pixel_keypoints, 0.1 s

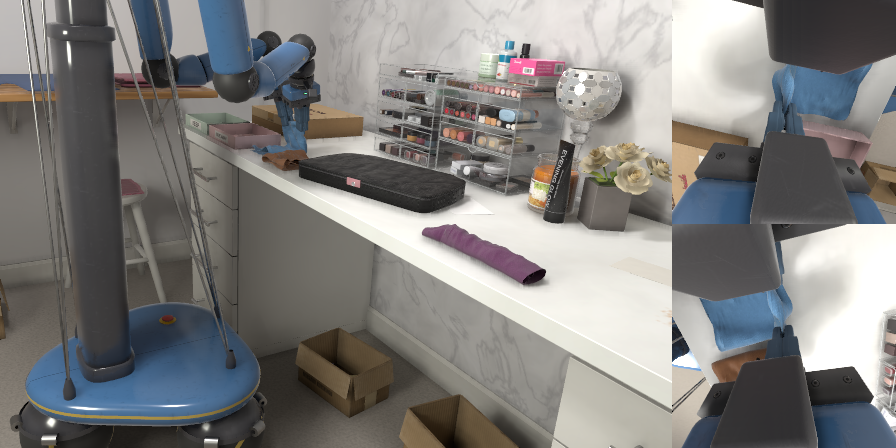R -96 -279 1698, -2 80 60, 85 -30 44, 4. L -142 -301 1762, 23 95 21, -85 30 -44, 7. Base. Camera 1126, 6 -94 -32

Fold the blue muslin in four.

R462296498458357497468353499 L438287498446348499451346497 B500500500
